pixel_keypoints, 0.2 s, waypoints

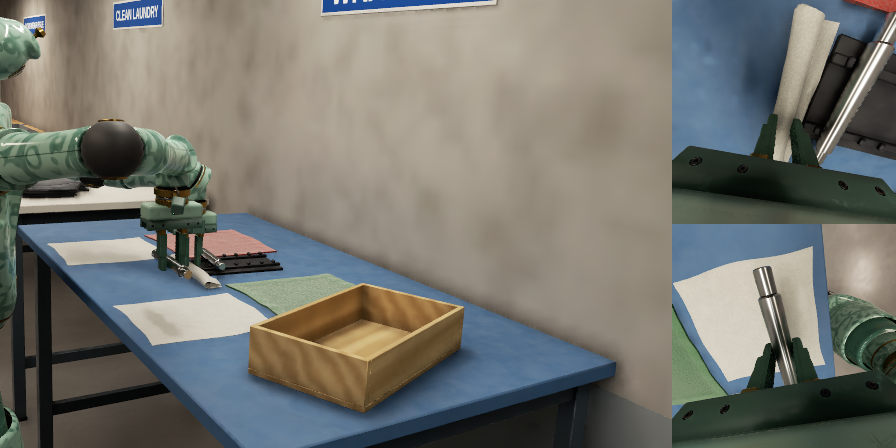R -327 78 1430, -6 98 19, -84 5 -55, 23. L -357 91 1784, -6 98 19, 85 -5 53, 19. Base. Camera 496, 6 -98 -20

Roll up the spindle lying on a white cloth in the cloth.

R336467500344555498328557502 L360483503365553502353554504 B500500500
